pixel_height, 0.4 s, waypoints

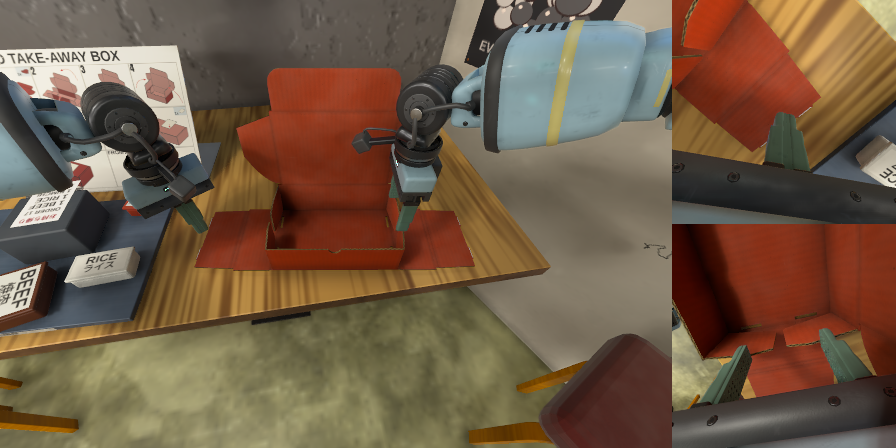R 120 374 356, -2 100 1, -3 -1 100, 75. L -251 380 318, 9 100 -2, -82 7 -57, 0. Base. Head 0 50. Camera 458, 0 77 64, 100 0 0

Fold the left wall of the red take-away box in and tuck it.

R397212068497500500501 L186221051502519512500
